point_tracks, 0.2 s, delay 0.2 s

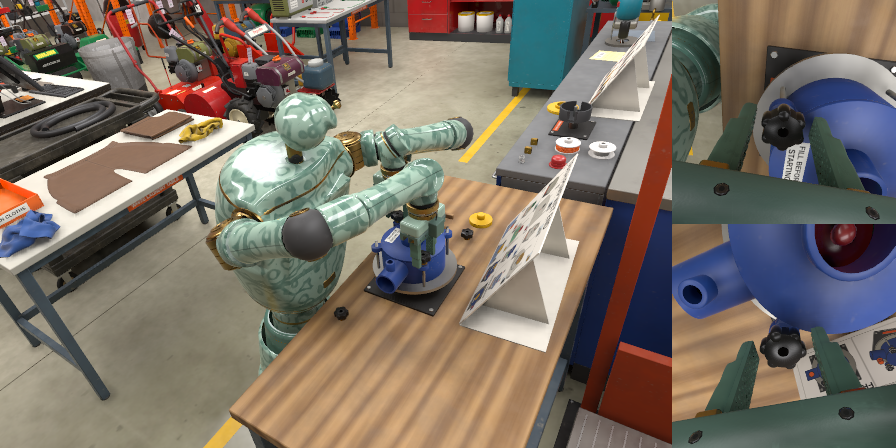R 204 74 1098, 12 82 57, 67 -49 56, 47. L 164 -23 1251, 14 81 57, 75 29 -60, 47. Base. Camera 1717, -13 -81 -57
0: (421.8, 211.9, 1.031)
1: (414.5, 262.6, 1.080)
2: (430.8, 247.3, 1.117)
10: (394.2, 174.9, 1.183)
11: (407.9, 218.0, 1.231)
12: (386.8, 210.9, 1.271)
base: (0.000, 0.000, 0.000)

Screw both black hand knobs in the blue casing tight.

0: (422.0, 212.0, 1.031)
1: (420.2, 258.4, 1.089)
2: (425.3, 251.0, 1.109)
10: (394.2, 175.2, 1.183)
11: (403.0, 215.8, 1.244)
12: (391.3, 213.5, 1.259)
